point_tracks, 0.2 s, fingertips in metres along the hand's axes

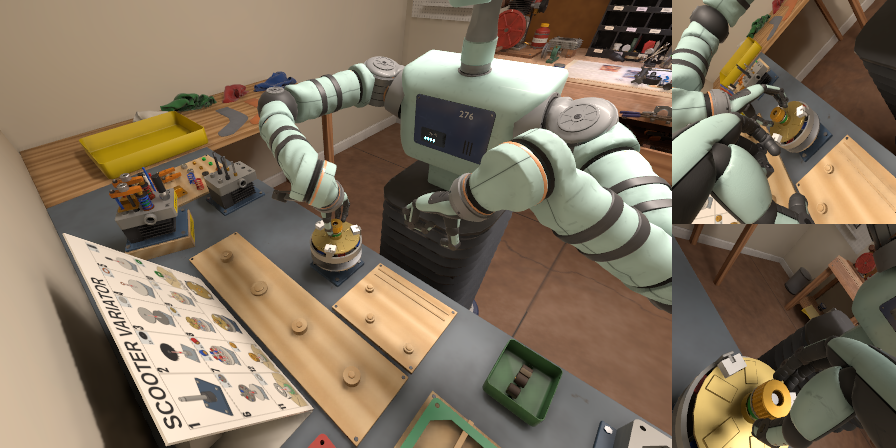R -1 0 680, 4 75 66, 44 -60 67, 39, tips 13 13 104, 20 64 105, 5 65 105. L 156 24 512, 4 75 66, 72 44 -54, 28, tips 13 -11 91, 13 -68 92, 5 -37 62. Base. Camera 580, -4 -75 -66
0: (332.3, 177.8, 0.601)
1: (328.7, 231.1, 0.661)
2: (340.1, 215.5, 0.700)
3 thumb: (0.013, 0.013, 0.104)
4 index: (0.020, 0.064, 0.105)
5 middle: (0.005, 0.065, 0.105)
10: (440.7, 176.8, 0.433)
11: (439.7, 243.7, 0.499)
12: (414.7, 230.5, 0.525)
13 thumb: (0.013, -0.011, 0.091)
14 index: (0.013, -0.068, 0.092)
15 middle: (0.005, -0.037, 0.062)
base: (0.000, 0.000, 0.000)

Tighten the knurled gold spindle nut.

0: (332.7, 177.9, 0.602)
1: (335.0, 232.0, 0.658)
2: (334.2, 214.9, 0.703)
4 index: (0.020, 0.065, 0.105)
10: (440.7, 176.8, 0.433)
11: (439.7, 243.6, 0.499)
12: (414.7, 230.4, 0.525)
15 middle: (0.005, -0.036, 0.062)
